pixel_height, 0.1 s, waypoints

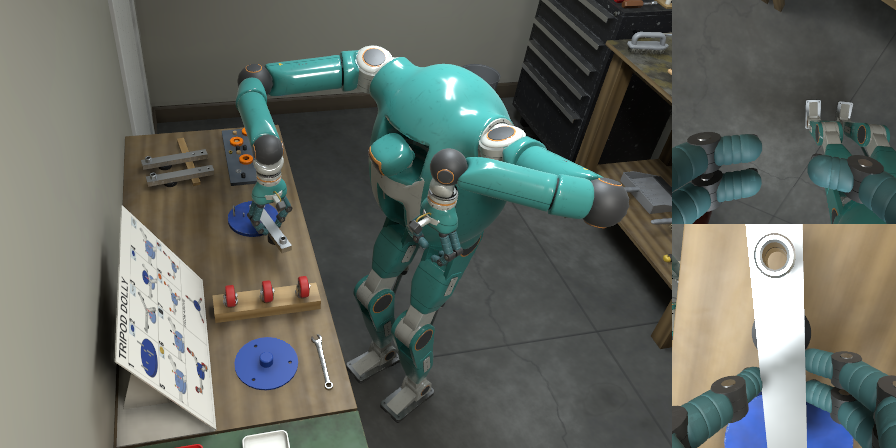R -113 1117 1262, 1 100 -1, -86 0 -50, 22, tips 0 -20 145, 12 19 146, -12 19 146. L 256 974 1027, 0 100 0, -62 0 79, 26, tips 0 23 129, 12 -21 131, -12 -21 131. Base. Camera 1187, 3 66 75, 100 -5 0

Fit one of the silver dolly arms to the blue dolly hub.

R270227062500500500485t500518493i500486495m500486495 L430253212500500500501t500501500i500501499m500501499 B500500500
